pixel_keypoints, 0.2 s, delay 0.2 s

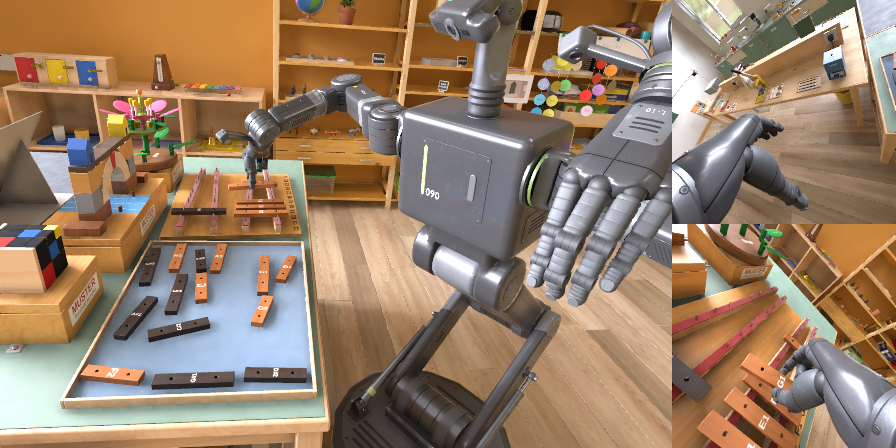R -254 -123 1300, -7 90 44, -33 -44 84, 10, tips 15 30 125, 15 64 126, 7 44 68, -10 41 60, -22 40 55. L 214 29 388, -7 90 44, 76 -24 60, 96, tips 15 12 123, 21 -106 124, 4 -106 125, -13 -107 122, -28 -104 102. Base. Camera 586, 7 -90 -44

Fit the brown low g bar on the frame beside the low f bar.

R424387537425445539424441533t501507498i501493498m500500500r500500500l501500500 L783347500 B500500500
